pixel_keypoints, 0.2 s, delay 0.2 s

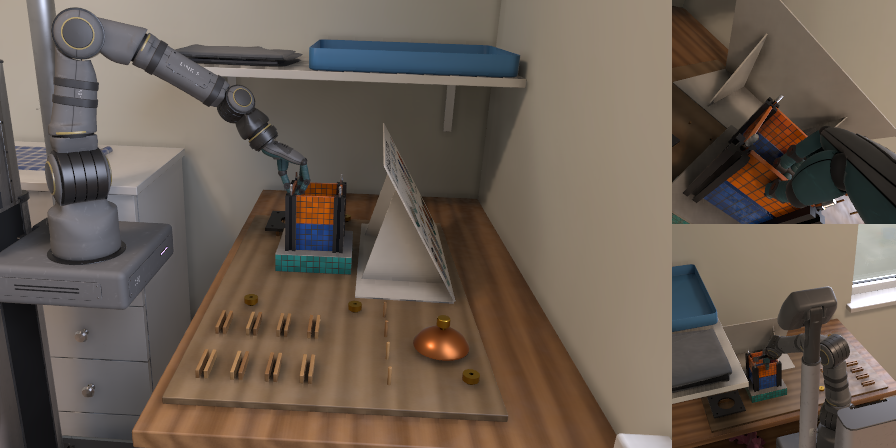R -90 -71 1301, 4 93 35, 98 3 -18, 2, tips 13 32 105, 21 45 106, 6 47 105. Base. Camera 1344, 3 -94 -34

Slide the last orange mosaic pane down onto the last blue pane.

R453370502450452502463452501t500498500i500502500m500502500
